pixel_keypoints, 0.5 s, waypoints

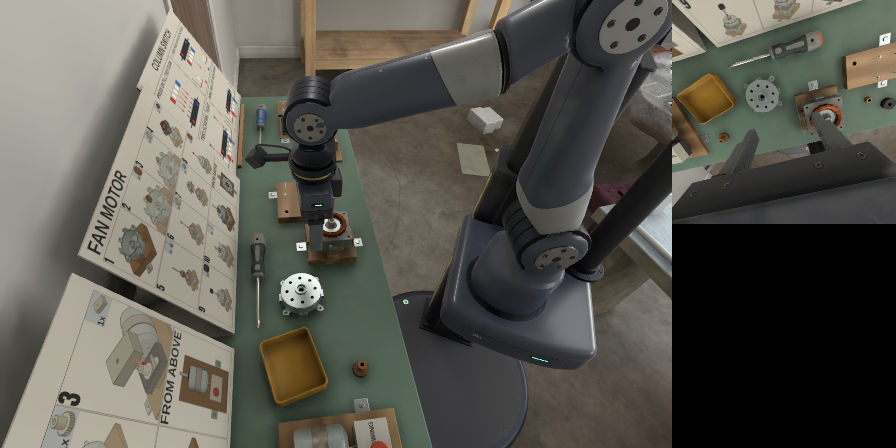R -41 2 650, -5 66 75, -17 -74 65, 78. Base. Camera 652, 5 -66 -75

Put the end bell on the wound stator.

R461501539467611520460526544 B500500500
